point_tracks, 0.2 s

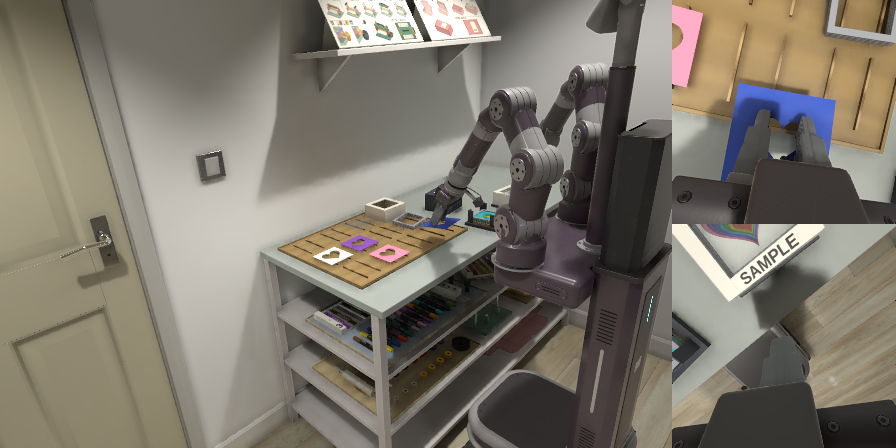R 764 -137 1617, 6 89 46, 97 -15 17, 0. L 343 -19 1452, -23 72 66, 70 -35 62, 27. Base. Camera 1445, -8 -93 -37
0: (544.7, 155.5, 1.562)
1: (537.0, 186.6, 1.615)
2: (541.8, 185.9, 1.619)
10: (451.5, 189.9, 1.374)
11: (440.8, 215.1, 1.467)
12: (433.1, 219.9, 1.438)
base: (0.000, 0.000, 0.000)

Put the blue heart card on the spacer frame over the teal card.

0: (544.7, 155.4, 1.562)
1: (536.9, 186.5, 1.615)
2: (541.7, 185.8, 1.619)
10: (464.0, 190.0, 1.365)
11: (451.4, 213.9, 1.462)
12: (443.6, 219.0, 1.432)
